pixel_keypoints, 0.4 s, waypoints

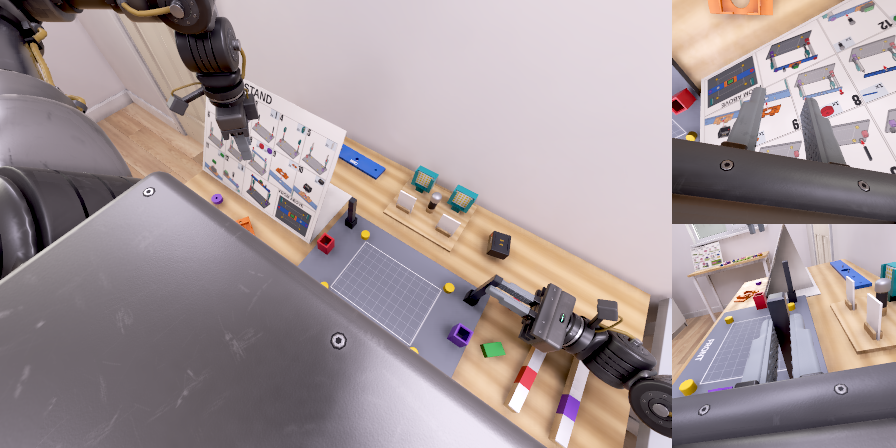R 309 122 543, -80 -51 31, 60 -69 41, 13. L -195 -166 609, 0 51 86, -23 -84 50, 34. Base. Camera 632, 0 -51 -86

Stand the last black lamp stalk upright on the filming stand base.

R719652516654601522657590512
